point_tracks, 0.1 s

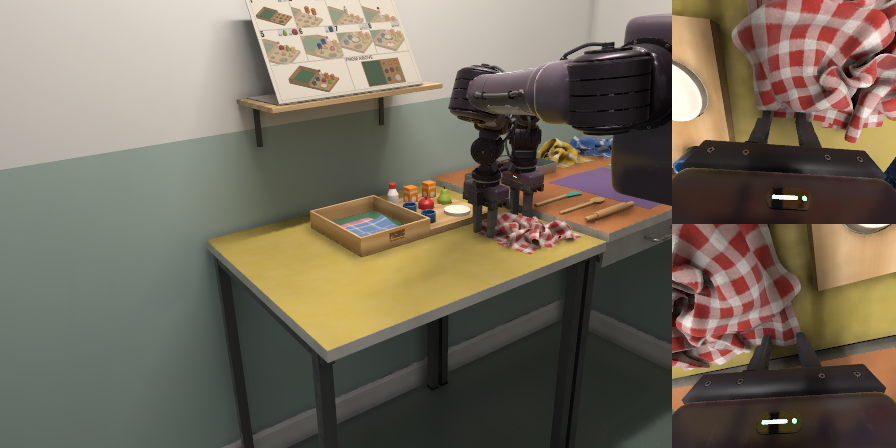R 493 -28 1481, 6 93 35, -38 -31 87, 36. L 372 15 1387, 6 93 35, 52 28 -81, 34. Base. Camera 539, -6 -93 -35
0: (521.9, 169.2, 1.439)
1: (526.2, 215.6, 1.457)
2: (512.3, 209.6, 1.505)
10: (485.0, 183.1, 1.345)
11: (491.1, 232.1, 1.365)
12: (475.2, 226.0, 1.409)
base: (0.000, 0.000, 0.000)

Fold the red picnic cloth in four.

0: (522.0, 169.5, 1.439)
1: (525.6, 215.5, 1.460)
2: (513.1, 210.2, 1.503)
10: (485.2, 183.9, 1.345)
11: (490.8, 232.6, 1.367)
12: (476.0, 226.9, 1.408)
